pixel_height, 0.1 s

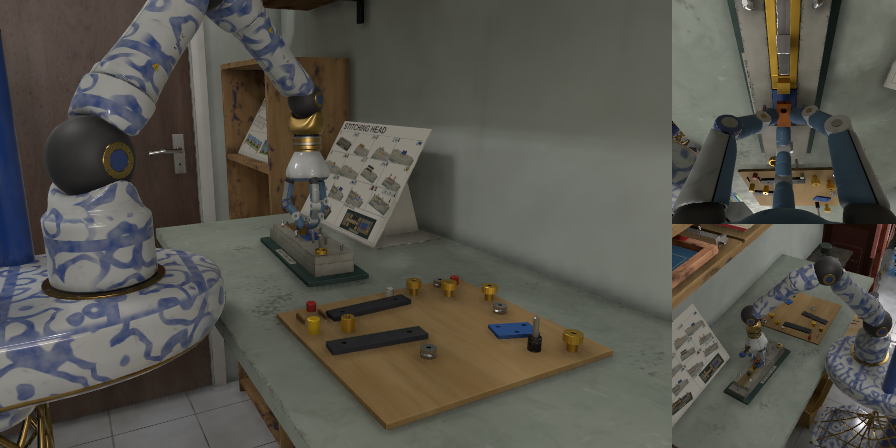R -60 268 1101, 1 100 -9, 99 -2 -15, 13, tips 0 -15 146, 14 7 145, -11 6 145. Base. Camera 351, 0 24 97, 100 1 0

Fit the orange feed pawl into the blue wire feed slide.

R308222081500500500487t501511494i489488492m503497499
